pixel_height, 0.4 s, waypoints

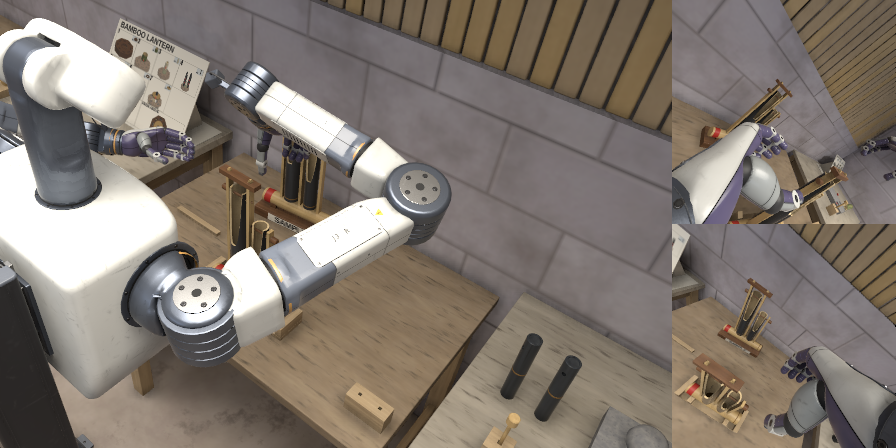R -51 663 953, -5 100 0, 56 3 83, 63, tips 16 8 125, 21 85 125, 4 85 125, -13 86 121, -27 88 109. L -291 795 1139, 78 4 -62, -62 -1 -78, 62, tips 15 -9 125, 21 -85 125, 4 -86 126, -12 -86 122, -28 -88 109. Base. Camera 1133, 7 65 76, 99 -10 0

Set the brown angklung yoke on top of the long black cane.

R282158481499500500499t500499500i500500500m500500500r500500500l500499500 L176152337500500500501t500500500i500500500m500500500r500500500l501500500 B500500500
